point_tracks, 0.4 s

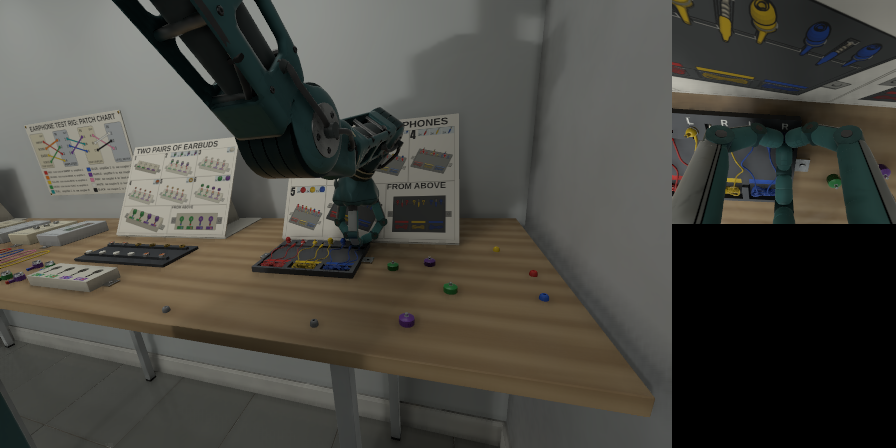R 52 44 655, 9 95 30, 71 15 -69, 5, tips 0 -10 137, 10 6 137, -9 5 137. Base. Camera 255, -10 -95 -30
0: (354.7, 188.9, 0.619)
1: (354.5, 241.9, 0.663)
2: (363.2, 244.0, 0.646)
3: (0.000, -0.010, 0.137)
4: (0.010, 0.006, 0.137)
5: (-0.009, 0.005, 0.137)
base: (0.000, 0.000, 0.000)

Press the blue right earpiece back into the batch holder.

0: (354.7, 189.0, 0.619)
1: (355.3, 242.2, 0.661)
2: (362.3, 243.9, 0.648)
3: (0.000, -0.005, 0.135)
4: (0.003, 0.001, 0.133)
5: (-0.003, 0.001, 0.133)
